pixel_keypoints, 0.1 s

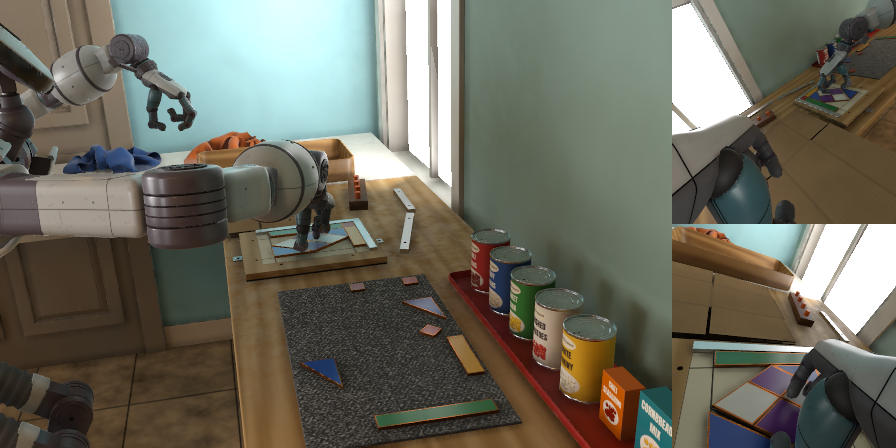R -57 46 1630, -9 90 42, 41 -35 85, 30, tips 24 23 134, 25 92 136, 9 55 79. L -442 -251 1929, 3 98 19, -98 0 18, 19, tips 25 -31 133, 25 -86 135, 9 -54 93. Camera 641, -6 -93 -35

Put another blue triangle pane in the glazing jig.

R482448490472527489483514492t500500500i500500500m500499508 L334293500331361500343360500m499500499
